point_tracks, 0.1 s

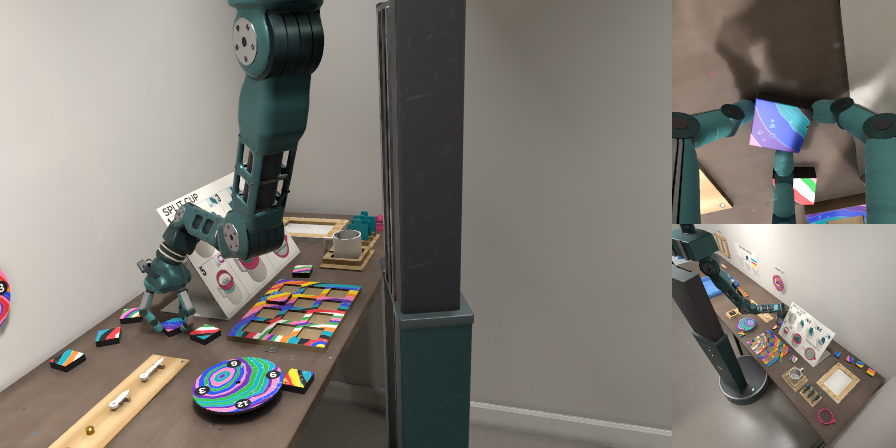R -362 223 1208, 5 94 33, 92 -18 36, 50, tips 0 -36 152, 30 17 152, -26 15 150. Base. Camera 602, -6 -94 -33
0: (166.2, 273.3, 1.169)
1: (158.6, 325.6, 1.195)
2: (190.4, 317.9, 1.221)
3: (0.000, -0.036, 0.152)
4: (0.030, 0.017, 0.152)
5: (-0.026, 0.015, 0.150)
base: (0.000, 0.000, 0.000)

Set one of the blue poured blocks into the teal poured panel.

0: (166.2, 273.3, 1.168)
1: (162.8, 324.5, 1.199)
2: (186.3, 318.9, 1.217)
3: (0.000, -0.021, 0.148)
4: (0.013, 0.007, 0.146)
5: (-0.015, 0.009, 0.146)
